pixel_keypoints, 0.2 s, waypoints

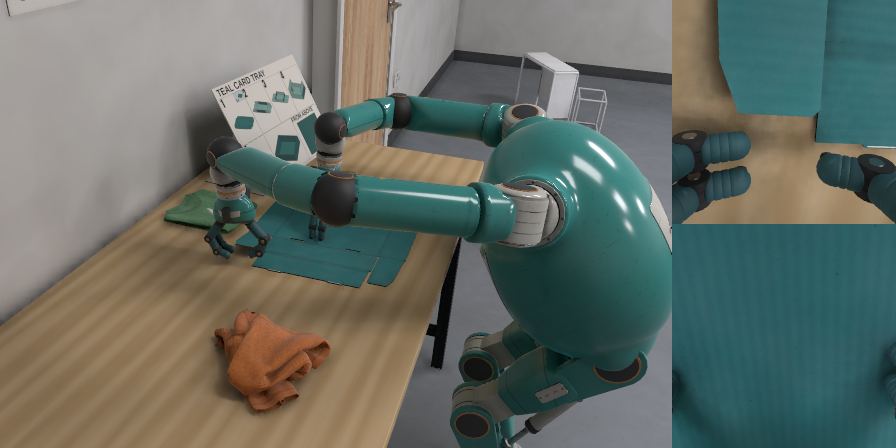R -22 -10 1526, -4 88 48, -31 45 -84, 126, tips 0 -76 145, 12 74 146, -12 74 147. L -205 70 1357, 6 89 46, 96 7 -26, 37, tips 0 27 129, 12 -27 130, -12 -27 131. Base. Camera 1548, 3 -87 -48

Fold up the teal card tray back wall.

R491431503500478503480519504t500504502i500500500m500502499 L397476504416552503395549503t500500500i500500500m500500500 B500500500
